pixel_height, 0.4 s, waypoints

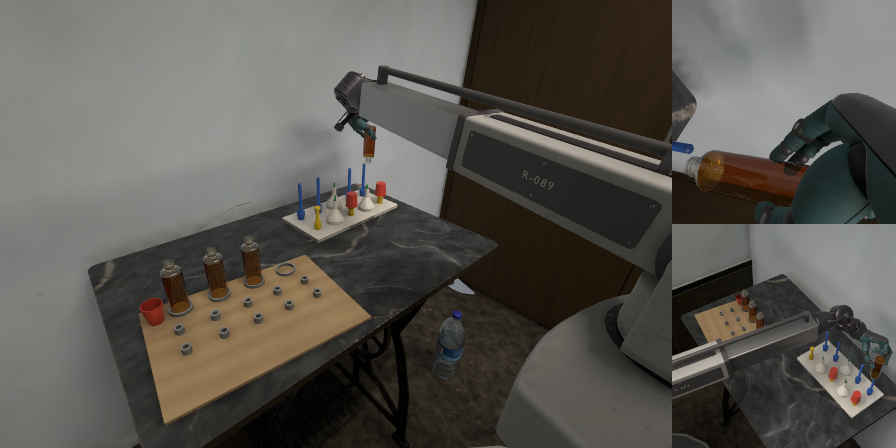R 109 265 1088, 63 72 30, -43 0 90, 32, tips 15 23 122, 24 70 123, 7 69 123, -8 29 64, -17 31 56. Base. Camera 499, 1 48 88, 100 -1 0

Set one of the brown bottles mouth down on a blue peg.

R363133233500500500485t501512497i499495499m500494498r500500499l500500501 B500500500
